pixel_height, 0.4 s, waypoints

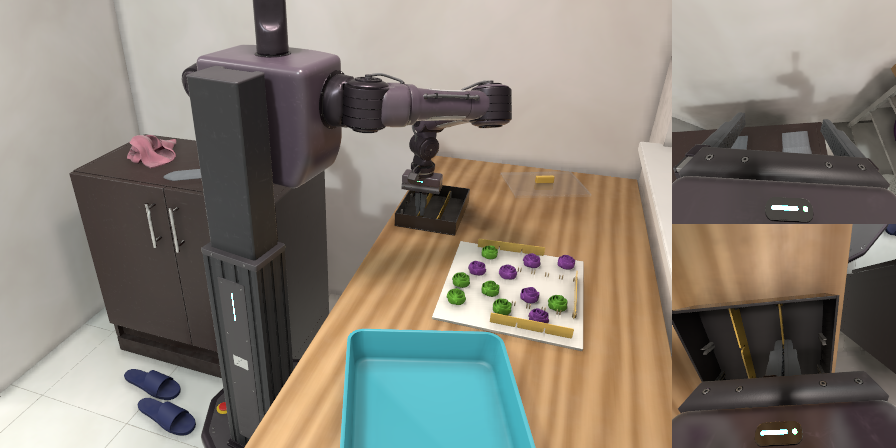R 238 779 1497, 0 100 1, -93 0 36, 1. L -176 576 1886, 22 66 72, 88 18 -44, 110. Base. Camera 809, -1 48 88, 100 2 0

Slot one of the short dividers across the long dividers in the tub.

R420207037499500500514 L287107233 B500500500
